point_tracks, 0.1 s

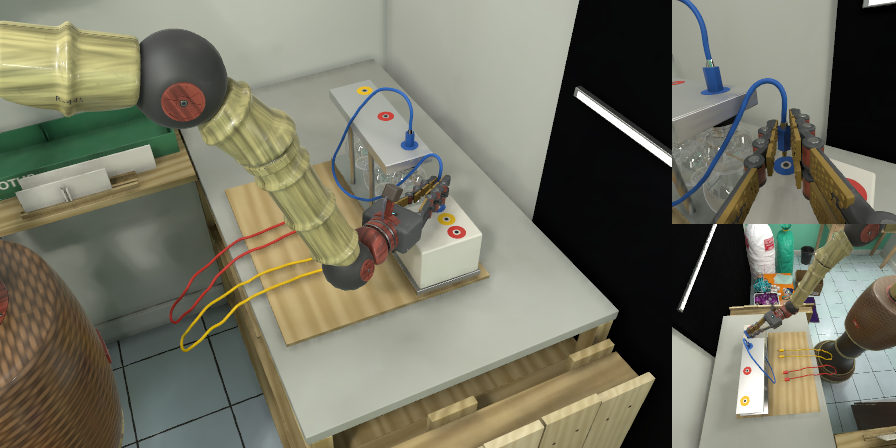R 186 -69 1167, 61 -48 63, 80 38 -47, 13. Camera 1773, -6 -73 -68
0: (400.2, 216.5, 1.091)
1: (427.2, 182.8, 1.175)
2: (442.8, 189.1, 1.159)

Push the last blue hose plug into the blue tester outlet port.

0: (399.7, 217.9, 1.093)
1: (429.9, 185.1, 1.173)
2: (439.3, 188.7, 1.163)
